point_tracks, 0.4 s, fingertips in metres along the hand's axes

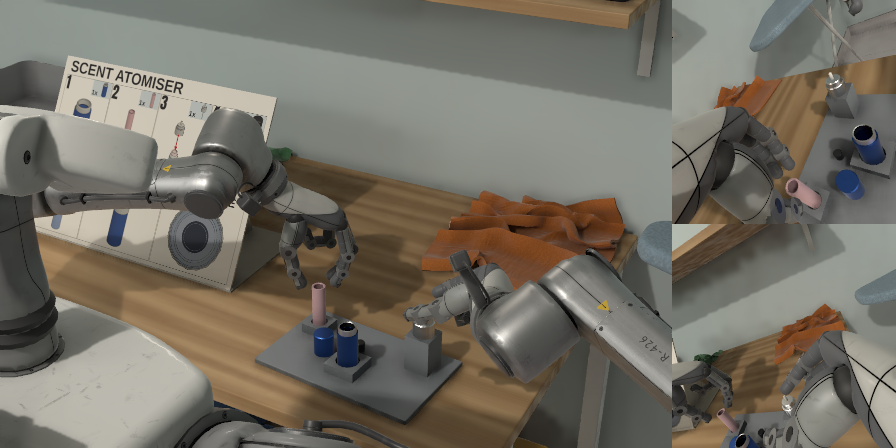R 110 92 1200, -66 20 72, 63 -38 68, 25, tips 14 22 134, 16 79 135, 7 47 80, -11 43 71. L -25 73 1387, 1 88 47, -96 15 -25, 30, tips 15 -28 134, 25 -74 135, 6 -74 135, -11 -43 71. Camera 816, -1 -88 -47
0: (506.7, 284.7, 1.113)
1: (416.7, 308.2, 1.185)
2: (438.4, 292.0, 1.215)
3 thumb: (0.014, 0.022, 0.134)
4 index: (0.016, 0.079, 0.135)
5 middle: (0.007, 0.047, 0.080)
6 ring: (-0.011, 0.043, 0.071)
10: (314.7, 197.7, 1.331)
11: (299.2, 278.7, 1.381)
12: (334.0, 272.9, 1.393)
13 thumb: (0.015, -0.028, 0.134)
14 index: (0.025, -0.074, 0.135)
15 middle: (0.006, -0.074, 0.135)
16 ring: (-0.011, -0.043, 0.071)

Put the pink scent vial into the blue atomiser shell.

0: (506.8, 284.7, 1.113)
1: (416.8, 308.2, 1.185)
2: (438.5, 292.0, 1.216)
3 thumb: (0.014, 0.021, 0.134)
6 ring: (-0.011, 0.043, 0.072)
10: (315.0, 205.6, 1.337)
11: (303.0, 285.5, 1.388)
12: (331.0, 280.8, 1.398)
13 thumb: (0.016, -0.033, 0.134)
14 index: (0.025, -0.070, 0.135)
15 middle: (0.006, -0.069, 0.135)
16 ring: (-0.011, -0.044, 0.071)
